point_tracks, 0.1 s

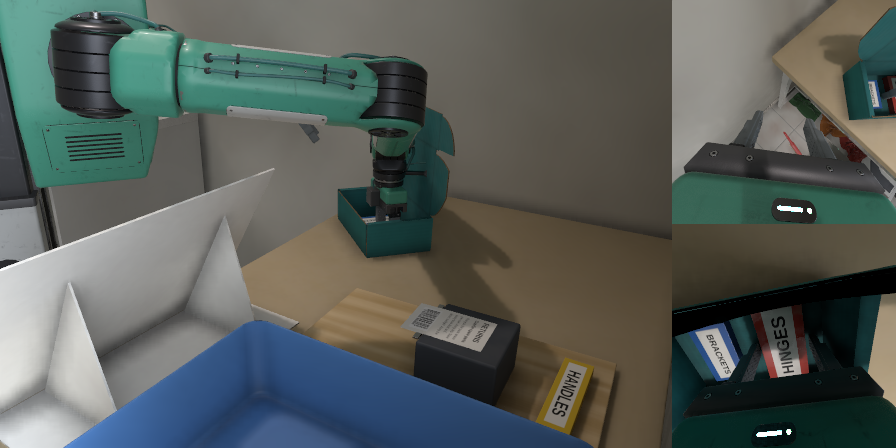R 113 25 1243, 0 93 37, 25 36 -90, 71. L -60 -243 1505, 57 74 35, 5 39 -92, 60. Base. Camera 511, 0 -93 -38
0: (387.6, 183.0, 1.198)
1: (379.0, 226.7, 1.284)
2: (392.6, 242.2, 1.202)
10: (286.4, 97.1, 1.463)
11: (313.2, 137.2, 1.468)
12: (312.7, 130.0, 1.542)
base: (0.000, 0.000, 0.000)

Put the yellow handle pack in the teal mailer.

0: (388.2, 165.1, 1.183)
1: (379.4, 210.5, 1.269)
2: (393.2, 225.1, 1.187)
10: (286.3, 97.0, 1.463)
11: (313.1, 137.2, 1.468)
12: (312.6, 129.9, 1.542)
